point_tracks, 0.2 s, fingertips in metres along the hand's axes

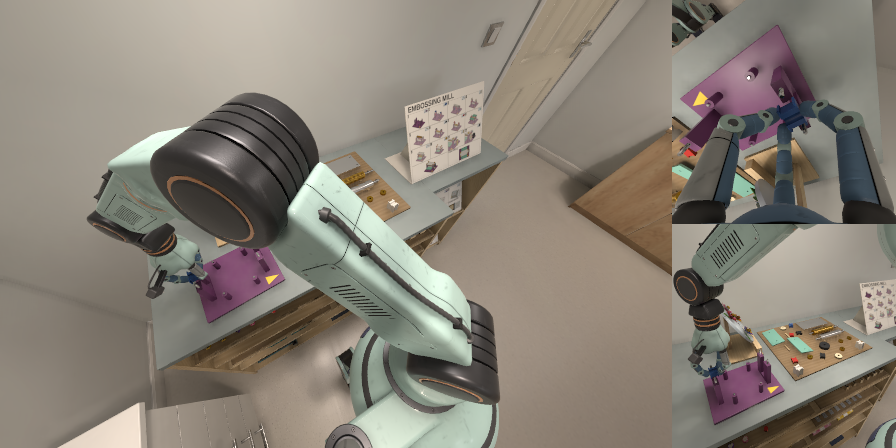R -371 130 597, -3 57 82, -88 -40 25, 21, tips 0 -13 147, 25 14 148, -12 7 147. Base. Camera 691, 0 -57 -82
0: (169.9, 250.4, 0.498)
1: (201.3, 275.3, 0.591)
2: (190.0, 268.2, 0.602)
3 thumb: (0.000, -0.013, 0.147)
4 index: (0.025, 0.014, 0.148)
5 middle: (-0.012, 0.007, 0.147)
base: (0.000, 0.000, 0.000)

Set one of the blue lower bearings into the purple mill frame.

0: (170.9, 250.5, 0.503)
1: (199.8, 274.2, 0.597)
2: (192.5, 269.7, 0.604)
3 thumb: (0.000, -0.012, 0.146)
4 index: (0.018, 0.010, 0.146)
5 middle: (-0.008, 0.009, 0.146)
